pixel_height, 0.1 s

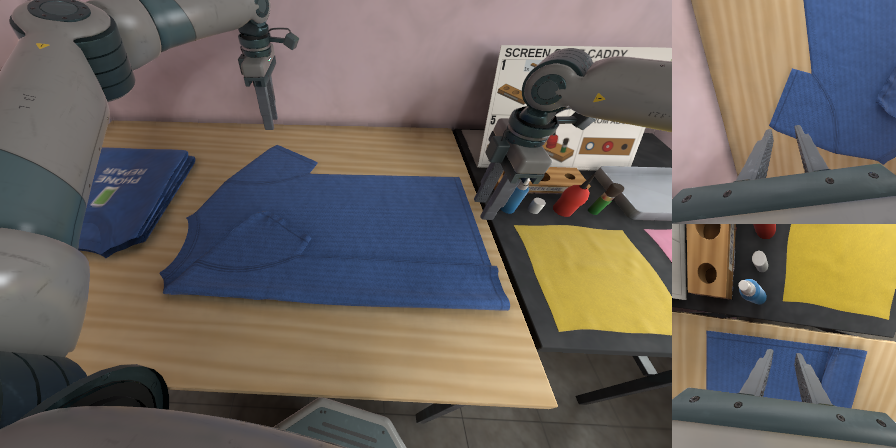R 318 443 421, 0 100 -1, -5 -1 -100, 40. L -177 414 713, 0 100 0, -5 0 -100, 40. Base. Head 15 50. Camera 527, 0 77 64, 100 0 0

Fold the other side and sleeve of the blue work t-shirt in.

R481198083500500500499 L270121104 B500500500
